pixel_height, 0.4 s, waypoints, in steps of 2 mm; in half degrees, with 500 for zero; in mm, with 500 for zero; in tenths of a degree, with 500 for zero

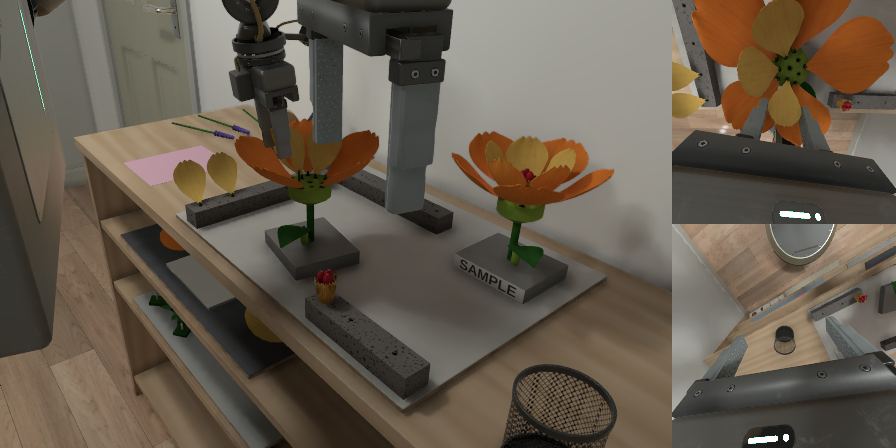R 17 128 337, 0 100 0, -37 0 93, 110. L -83 275 761, 11 99 6, 46 0 -89, 43. Base. Camera 1371, 0 47 88, 100 -1 0

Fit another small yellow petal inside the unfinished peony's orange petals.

R360153621 L276147545500500500499 B500500500
